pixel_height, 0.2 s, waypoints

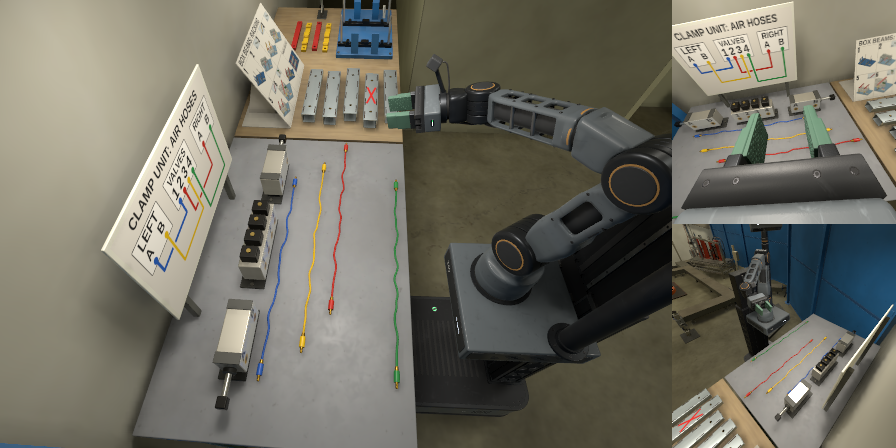R 123 530 673, -96 23 15, 15 -5 99, 47. Base. Camera 924, -1 82 57, 100 2 0

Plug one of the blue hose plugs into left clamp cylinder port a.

R372121388498483496488 B500500500
